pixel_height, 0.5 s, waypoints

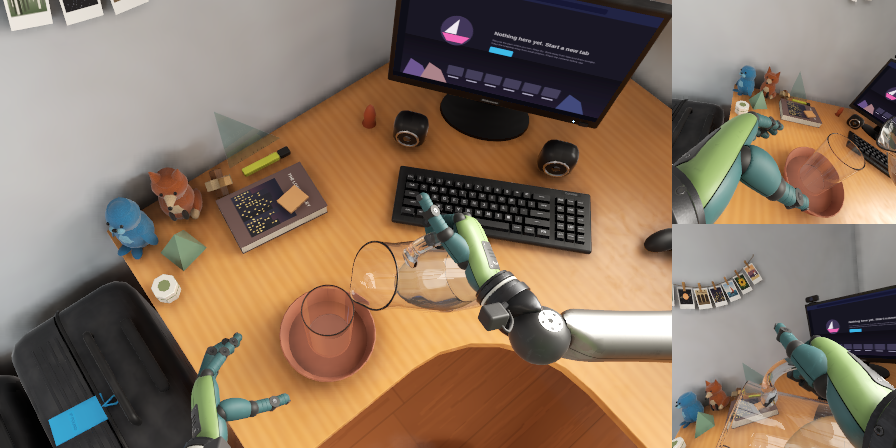R 103 720 353, -80 47 36, 16 -42 90, 0, tips 66 95 80, 21 42 63, 5 44 57, -12 44 56, -29 43 57. L -123 831 182, 64 53 56, 66 -1 -75, 96, tips 15 12 123, 21 -106 124, 4 -106 126, -13 -107 122, -29 -105 102. Camera 981, -1 89 46, 100 1 0

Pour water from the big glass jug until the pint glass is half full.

R390240262507500471500t498501500i501503496m500503498r500502499l500501500 L257369150t500501500i500499500m500500500r500500500l500500500
